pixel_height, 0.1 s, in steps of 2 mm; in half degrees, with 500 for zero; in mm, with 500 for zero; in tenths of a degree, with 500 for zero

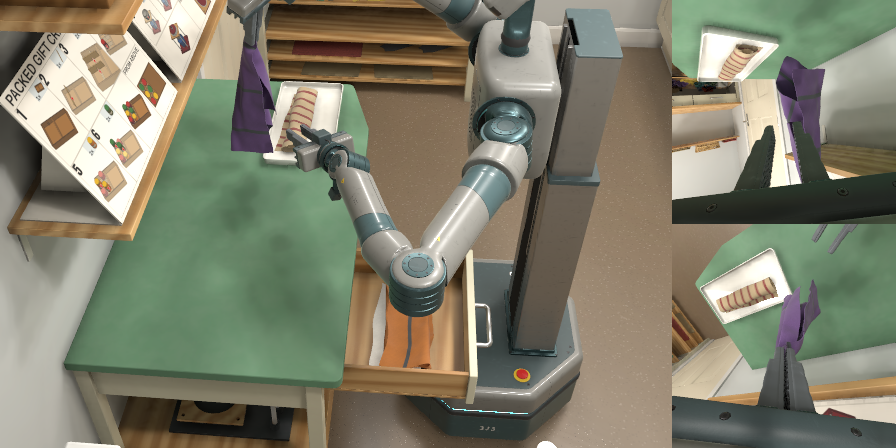R -208 953 1630, -15 93 34, -61 18 -77, 3. L -109 1152 1532, -46 27 84, -88 0 -48, 26. Base. Camera 2195, -1 69 73, 100 2 0

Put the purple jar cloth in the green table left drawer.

R251036621500500500502 L295131522501501500497 B500500500
